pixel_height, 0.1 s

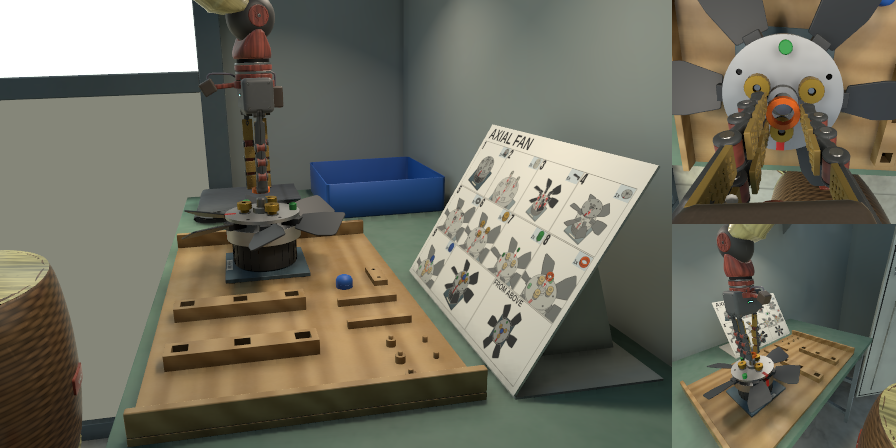R -143 208 1031, -1 100 0, 28 0 -96, 30. Base. Camera 387, -1 28 96, 100 3 0

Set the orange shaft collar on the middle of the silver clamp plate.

R259182173500500500497 B500500500
